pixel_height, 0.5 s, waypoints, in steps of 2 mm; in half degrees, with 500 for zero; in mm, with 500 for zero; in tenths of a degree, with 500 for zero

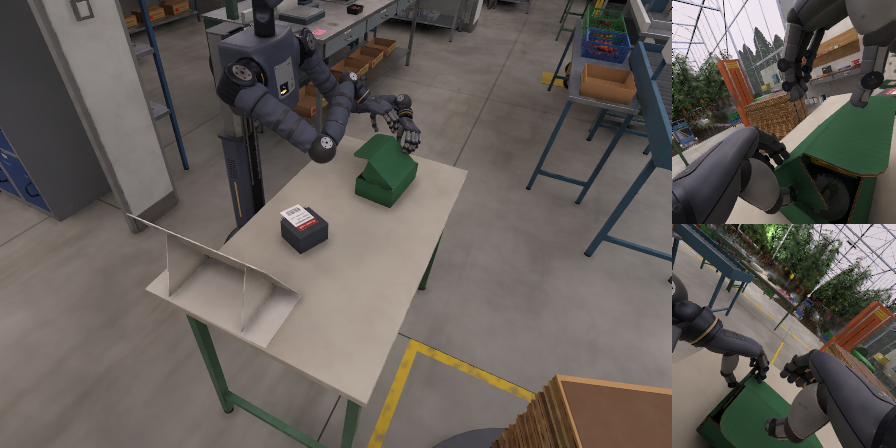R 220 703 1319, 27 96 -9, 89 -28 -35, 58, tips 15 10 124, 21 83 125, 4 83 125, -12 84 122, -27 86 109. L 298 802 1331, -20 82 -53, -36 44 82, 36, tips 14 -22 124, 21 -73 125, 4 -72 126, -12 -66 121, -27 -69 109. Base. Camera 1721, 3 68 74, 100 -4 0

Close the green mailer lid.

R385129502498502501499t500500500i500501500m500500500r500501500l500500500 L400149459500500500498t501499500i500500500m500502500r500500500l500500500 B500500500
